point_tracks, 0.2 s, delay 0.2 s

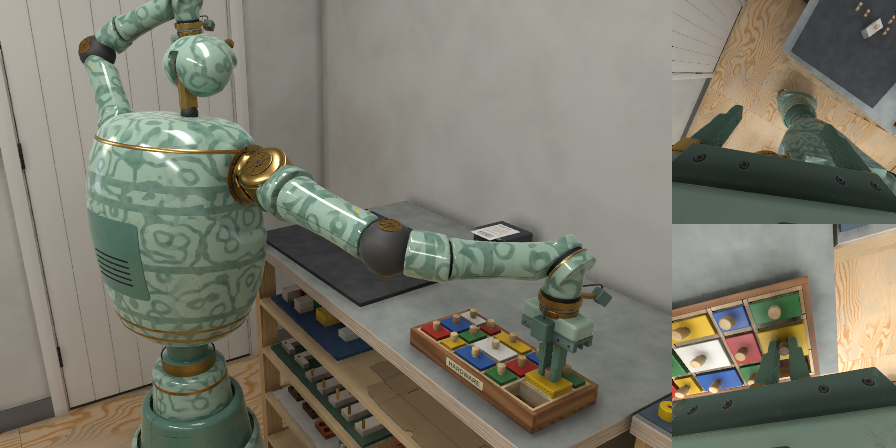R 374 257 1060, 1 94 35, 51 30 -81, 14. L -362 -372 1591, 7 91 41, 78 21 -59, 110. Base. Camera 680, -1 -94 -34
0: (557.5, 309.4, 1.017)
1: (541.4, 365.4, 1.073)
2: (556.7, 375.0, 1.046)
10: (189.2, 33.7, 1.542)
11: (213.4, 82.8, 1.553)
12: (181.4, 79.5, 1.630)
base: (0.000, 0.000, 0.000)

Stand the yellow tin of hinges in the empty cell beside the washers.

0: (556.9, 313.4, 1.020)
1: (544.0, 371.1, 1.071)
2: (553.1, 376.8, 1.054)
